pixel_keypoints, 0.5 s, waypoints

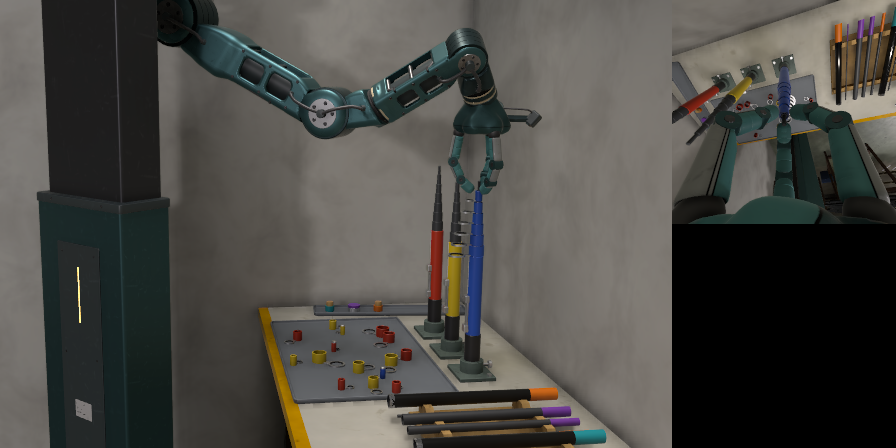R 257 -70 1537, -1 98 17, -58 13 -81, 16, tips 0 -16 152, 15 9 152, -14 8 152. Base. Camera 548, 1 -99 -17

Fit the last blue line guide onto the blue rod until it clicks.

R644333499644433496638435502t500506500i495498500m506497500 B500500500
